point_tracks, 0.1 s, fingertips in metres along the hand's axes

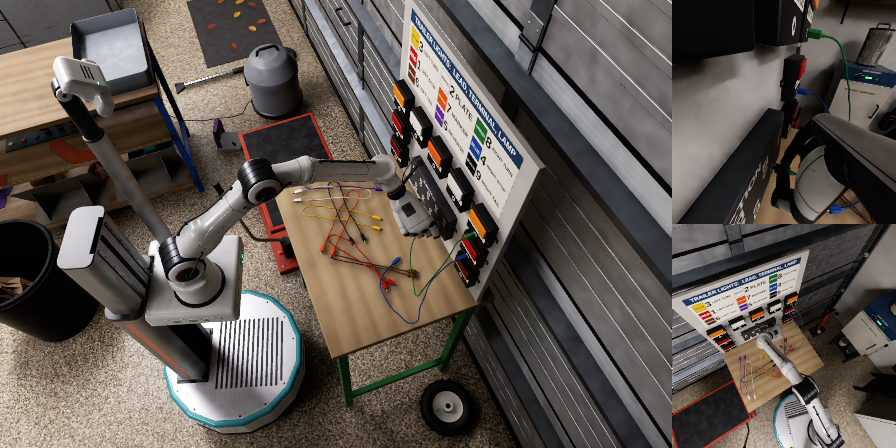R 330 10 1669, 49 33 81, 33 79 -52, 0, tips 24 51 154, 26 79 157, 9 64 89, -14 61 79, -31 60 72. Base. Camera 1564, -5 -53 -85
0: (419.2, 214.0, 1.572)
1: (430.3, 223.7, 1.674)
2: (432.8, 228.3, 1.664)
3 thumb: (0.024, 0.051, 0.154)
4 index: (0.026, 0.079, 0.157)
5 middle: (0.009, 0.064, 0.089)
6 ring: (-0.014, 0.061, 0.079)
7 little: (-0.031, 0.060, 0.072)
base: (0.000, 0.000, 0.000)

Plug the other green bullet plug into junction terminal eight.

0: (419.3, 214.1, 1.573)
1: (430.2, 223.8, 1.675)
2: (432.7, 228.4, 1.665)
3 thumb: (0.029, 0.071, 0.144)
4 index: (0.031, 0.058, 0.143)
7 little: (-0.031, 0.059, 0.072)
